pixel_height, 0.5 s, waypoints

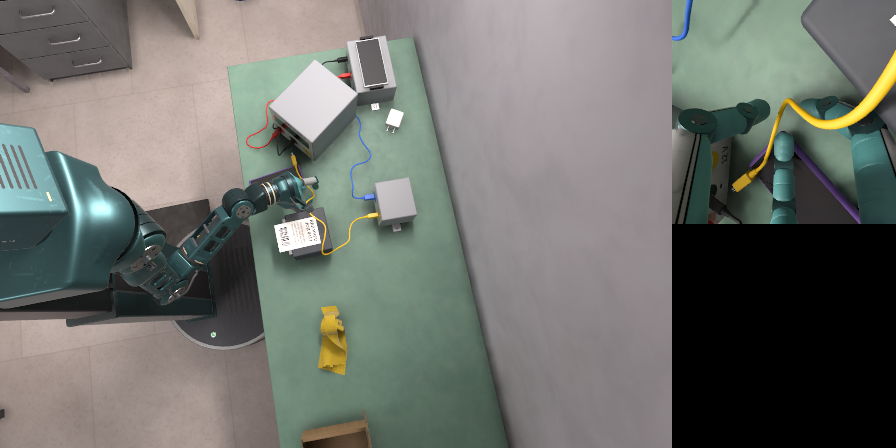R -82 1222 340, 48 85 23, -76 53 -38, 29, tips 0 -23 152, 20 12 152, -19 11 152. Base. Camera 1253, 0 98 19, 100 0 0

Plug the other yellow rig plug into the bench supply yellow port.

R308190029501499500482t500510500i492495500m507496500 B500500500
